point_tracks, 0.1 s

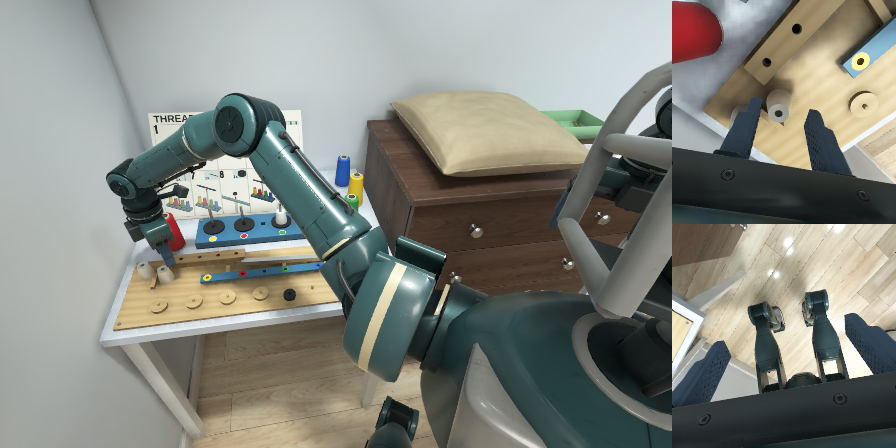R 431 14 545, -4 75 66, 87 36 -35, 110. L -395 70 761, -3 75 67, 66 52 -54, 42. Base. Camera 1417, 4 -75 -66
0: (642.4, 169.4, 0.466)
1: (551.6, 217.6, 0.568)
2: (641.2, 246.3, 0.523)
10: (146.3, 213.6, 0.681)
11: (169.5, 261.1, 0.744)
12: (159.4, 245.8, 0.778)
base: (0.000, 0.000, 0.000)

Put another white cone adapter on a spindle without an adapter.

0: (642.2, 169.6, 0.466)
1: (551.5, 217.8, 0.568)
2: (641.1, 246.4, 0.523)
10: (139.0, 221.4, 0.681)
11: (162.5, 268.3, 0.743)
12: (152.9, 252.7, 0.777)
